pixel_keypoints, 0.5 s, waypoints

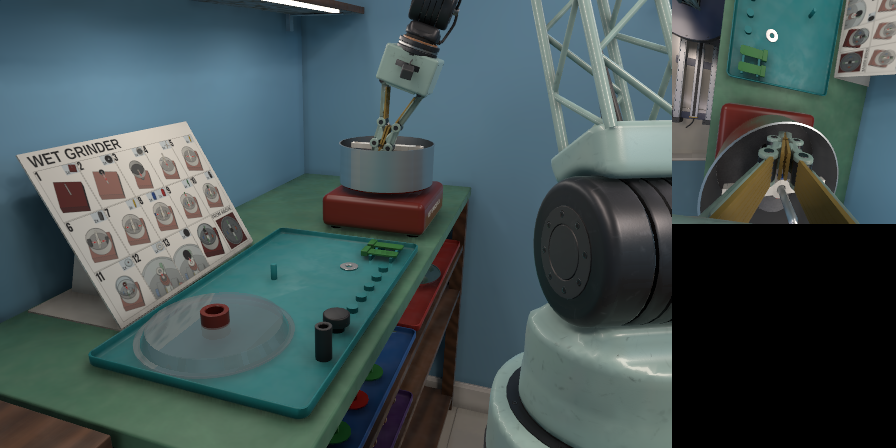R 100 -162 1225, -30 87 40, -89 -41 21, 0. Base. Camera 408, 0 -95 -31

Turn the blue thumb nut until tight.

R569325496556401496545395497 B500500500
